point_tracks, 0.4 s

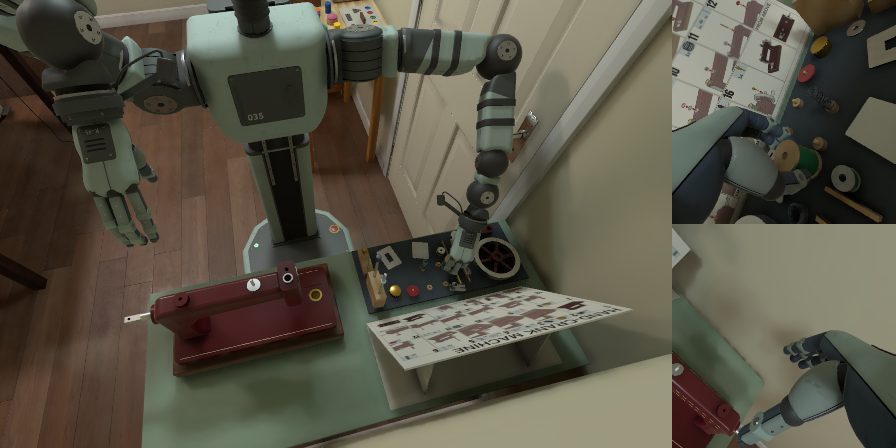R -246 -25 453, 0 53 85, 24 82 -51, 81, tips 13 -10 103, 18 89 104, 3 90 105, -11 90 102. L 299 99 895, 0 54 84, 30 -81 51, 24, tips 13 -20 104, 20 -57 105, 5 -56 105, -8 -34 52. Base. Camera 849, 0 -53 -85
0: (95.1, 136.4, 0.351)
1: (150.4, 175.3, 0.479)
2: (147.2, 236.0, 0.427)
3: (0.013, -0.010, 0.103)
4: (0.018, 0.089, 0.104)
5: (0.003, 0.090, 0.105)
6: (-0.011, 0.090, 0.102)
10: (464.1, 238.0, 0.794)
11: (450.6, 253.7, 0.906)
12: (448.5, 268.3, 0.884)
13: (0.013, -0.020, 0.104)
14: (0.020, -0.057, 0.105)
15: (0.005, -0.056, 0.105)
16: (-0.008, -0.034, 0.052)
base: (0.000, 0.000, 0.000)

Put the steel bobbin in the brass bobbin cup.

0: (94.9, 136.5, 0.351)
1: (150.5, 175.3, 0.479)
2: (147.3, 236.0, 0.427)
10: (465.3, 233.2, 0.780)
11: (451.1, 252.1, 0.889)
12: (449.7, 261.9, 0.874)
13: (0.014, -0.031, 0.102)
14: (0.019, -0.051, 0.104)
15: (0.005, -0.051, 0.103)
16: (-0.008, -0.034, 0.049)
